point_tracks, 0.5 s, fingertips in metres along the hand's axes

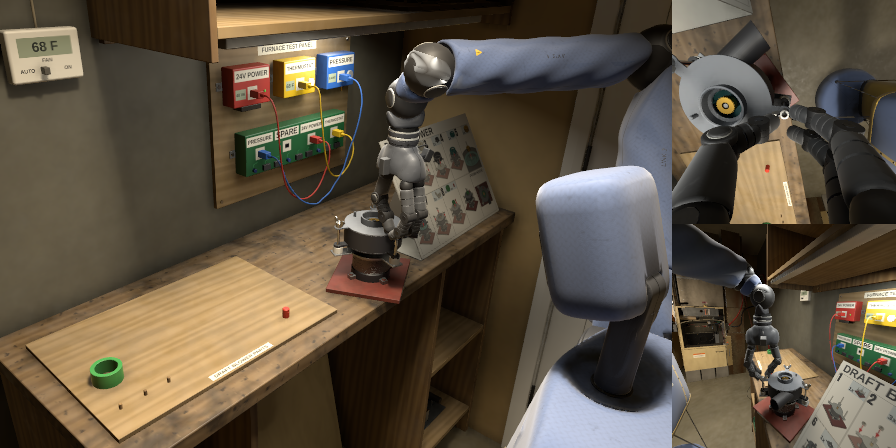R 120 6 1161, -4 91 42, 58 36 -73, 10, tips 0 -17 177, 15 16 178, -15 15 178. Base. Camera 654, 4 -91 -42
0: (399.2, 170.1, 1.112)
1: (389.1, 223.3, 1.172)
2: (398.6, 228.6, 1.151)
3 thumb: (0.000, -0.017, 0.177)
4 index: (0.015, 0.016, 0.178)
5 middle: (-0.015, 0.015, 0.178)
base: (0.000, 0.000, 0.000)

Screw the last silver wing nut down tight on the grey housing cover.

0: (399.0, 170.0, 1.113)
1: (389.8, 223.0, 1.174)
2: (397.6, 228.6, 1.151)
3 thumb: (0.000, -0.016, 0.177)
4 index: (0.015, 0.015, 0.178)
